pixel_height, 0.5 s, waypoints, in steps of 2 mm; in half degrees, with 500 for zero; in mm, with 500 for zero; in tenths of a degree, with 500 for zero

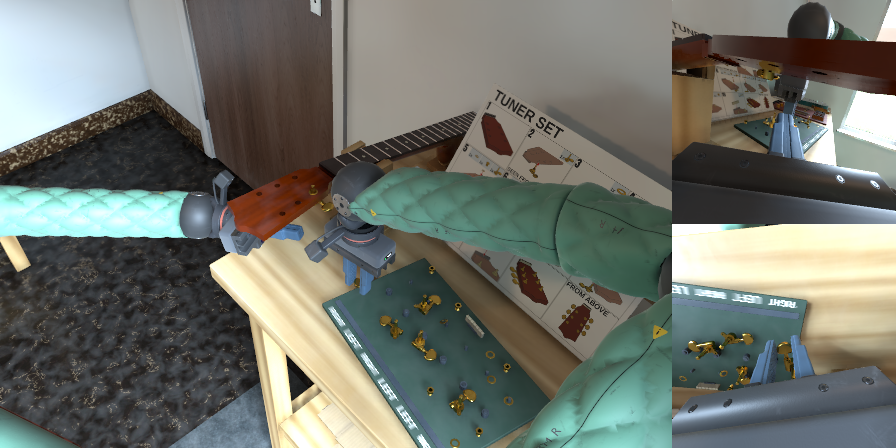R 31 831 683, -1 100 0, -76 0 65, 21. L -77 784 755, 90 -18 -40, -41 0 -91, 0. Base. Camera 1719, -1 71 70, 100 1 0

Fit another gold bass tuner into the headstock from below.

R331252473500381500479 L294231467 B500500500
